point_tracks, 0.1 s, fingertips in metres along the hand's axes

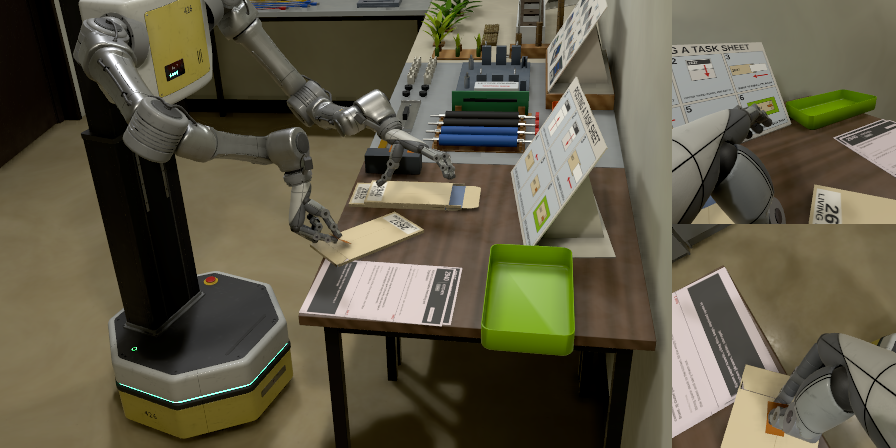R -7 31 1894, 78 57 24, -60 80 4, 0, tips 17 40 134, 18 53 135, 7 48 70, -11 45 62. L 182 -92 1980, 0 100 -9, -88 5 48, 104, tips 6 39 115, 25 -142 112, 7 -143 112, -12 -143 109. Base. Camera 1000, -7 -87 -49
0: (290.1, 206.2, 1.865)
1: (334.4, 233.1, 1.894)
2: (329.2, 240.0, 1.894)
3 thumb: (0.017, 0.040, 0.134)
4 index: (0.018, 0.053, 0.135)
5 middle: (0.007, 0.048, 0.070)
6 ring: (-0.011, 0.045, 0.062)
10: (410.2, 135.1, 1.991)
11: (387.4, 186.2, 2.010)
12: (434.9, 182.7, 1.950)
13 thumb: (0.006, 0.039, 0.115)
14 index: (0.025, -0.142, 0.112)
15 middle: (0.007, -0.143, 0.112)
16 ring: (-0.012, -0.143, 0.109)
base: (0.000, 0.000, 0.000)

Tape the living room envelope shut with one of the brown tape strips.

0: (288.5, 209.9, 1.865)
1: (333.0, 236.4, 1.894)
2: (327.6, 243.6, 1.895)
3 thumb: (0.018, 0.044, 0.133)
4 index: (0.019, 0.047, 0.133)
6 ring: (-0.011, 0.046, 0.062)
10: (402.0, 147.5, 1.951)
11: (379.0, 199.7, 1.970)
12: (427.2, 196.2, 1.910)
13 thumb: (0.006, 0.039, 0.116)
15 middle: (0.007, -0.143, 0.113)
16 ring: (-0.012, -0.143, 0.108)
